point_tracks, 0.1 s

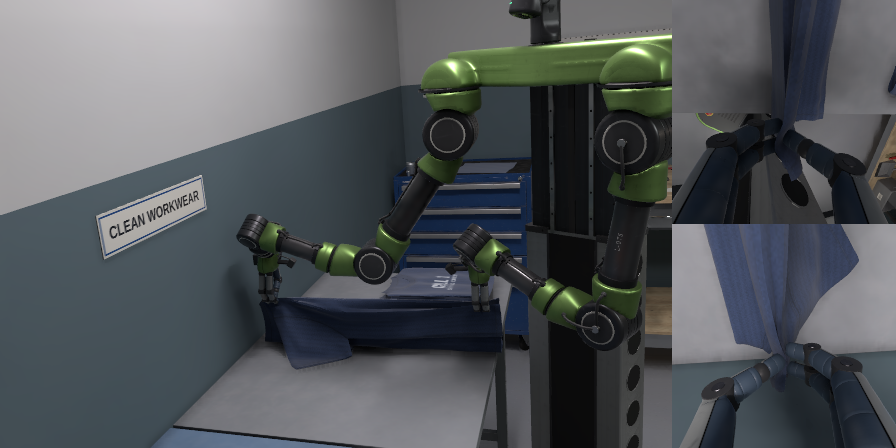R -179 213 1914, 8 95 28, -31 30 -90, 0, tips 0 -8 141, 12 9 144, -12 9 145. L 379 209 1723, 16 88 45, 28 -48 83, 0, tips 0 7 141, 12 -9 145, -12 -9 144. Base. Camera 805, -9 -97 -25
0: (267.7, 257.8, 1.880)
1: (273.8, 295.8, 1.923)
2: (271.0, 298.5, 1.905)
3: (0.000, -0.008, 0.141)
4: (0.012, 0.009, 0.144)
5: (-0.012, 0.009, 0.145)
10: (478.9, 264.7, 1.669)
11: (482.3, 301.9, 1.731)
12: (481.5, 306.4, 1.715)
13: (0.000, 0.007, 0.141)
14: (0.012, -0.009, 0.145)
15: (-0.012, -0.009, 0.144)
base: (0.000, 0.000, 0.000)

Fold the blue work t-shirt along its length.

0: (269.4, 250.0, 1.891)
1: (275.5, 287.7, 1.935)
2: (272.8, 290.4, 1.917)
3: (0.000, 0.014, 0.129)
4: (0.012, -0.010, 0.135)
5: (-0.012, -0.010, 0.134)
10: (479.7, 256.6, 1.678)
11: (483.2, 292.8, 1.744)
12: (482.4, 297.4, 1.727)
13: (0.000, -0.014, 0.128)
14: (0.012, 0.011, 0.135)
15: (-0.012, 0.011, 0.134)
